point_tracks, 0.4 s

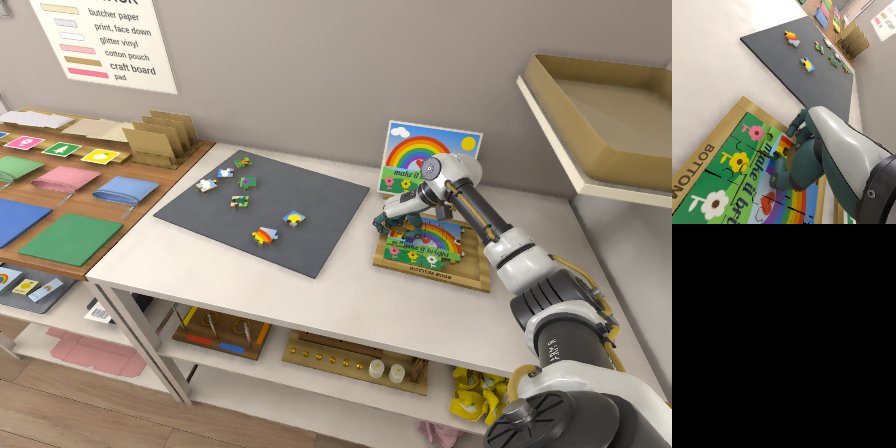R 151 30 808, 4 72 69, -96 -16 22, 24, tips 16 20 107, 17 72 108, 6 45 63, -10 43 56, -22 42 51. Base. Head -35 38. Camera 579, 5 -73 -68
0: (400.8, 197.7, 0.725)
1: (404.7, 236.7, 0.803)
2: (387.0, 233.7, 0.813)
3: (0.016, 0.020, 0.107)
4: (0.017, 0.072, 0.108)
5: (0.006, 0.045, 0.063)
6: (-0.010, 0.043, 0.056)
7: (-0.022, 0.042, 0.051)
base: (0.000, 0.000, 0.000)
head: (-0.619, 0.670)

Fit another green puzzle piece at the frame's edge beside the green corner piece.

0: (403.9, 197.1, 0.731)
1: (401.2, 237.2, 0.807)
2: (389.9, 234.9, 0.812)
3: (0.017, 0.033, 0.103)
4: (0.019, 0.060, 0.103)
6: (-0.011, 0.043, 0.056)
